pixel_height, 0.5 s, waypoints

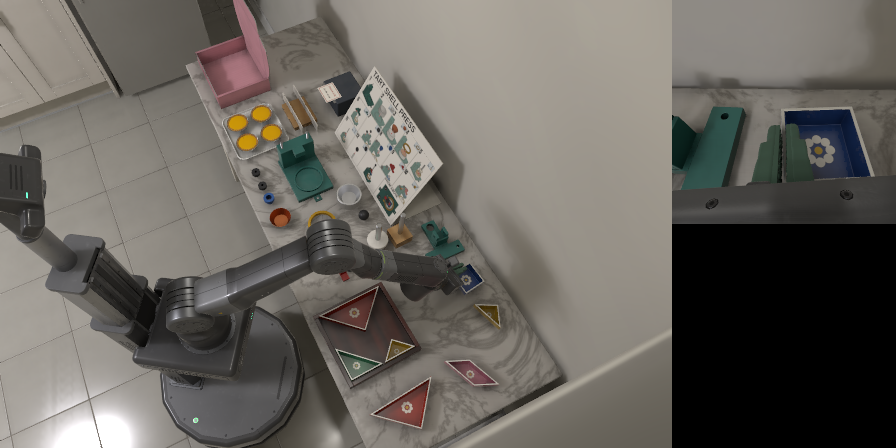R 343 1495 617, 68 58 45, 55 0 -84, 4. Base. Camera 1549, -2 89 46, 100 2 0

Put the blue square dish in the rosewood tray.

R437281103489473505496 B500500500
